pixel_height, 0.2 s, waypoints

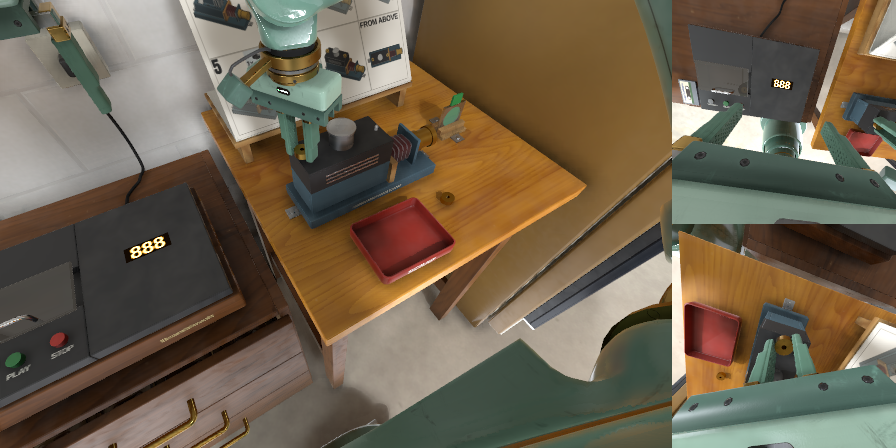R -52 318 368, 0 100 0, -88 0 47, 24. L -302 191 272, 0 100 0, 89 0 45, 110. Base. Camera 456, 0 81 58, 100 0 0

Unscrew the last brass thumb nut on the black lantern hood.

R300147138501447501476 L033114265 B500500500
